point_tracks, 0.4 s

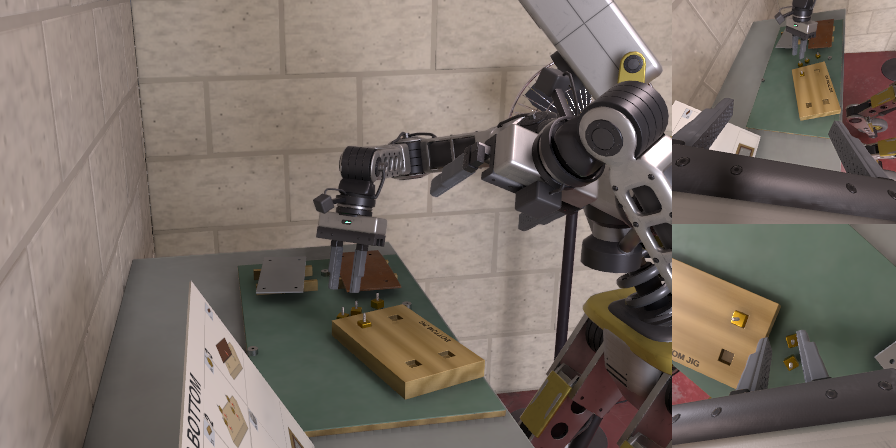R 15 104 1298, -13 99 0, -89 -12 45, 30. L 169 -24 848, -42 32 85, 89 32 32, 110. Base. Camera 585, -2 -95 -31
0: (352.6, 214.3, 1.298)
1: (356.5, 285.3, 1.287)
2: (330.5, 280.9, 1.309)
10: (555.3, 160.4, 0.746)
11: (530.5, 220.0, 0.869)
12: (435.3, 182.4, 0.827)
base: (0.000, 0.000, 0.000)

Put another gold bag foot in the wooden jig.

0: (349.1, 223.5, 1.316)
1: (354.0, 293.5, 1.302)
2: (327.4, 289.6, 1.321)
10: (555.2, 160.3, 0.746)
11: (530.5, 220.0, 0.869)
12: (435.3, 182.4, 0.827)
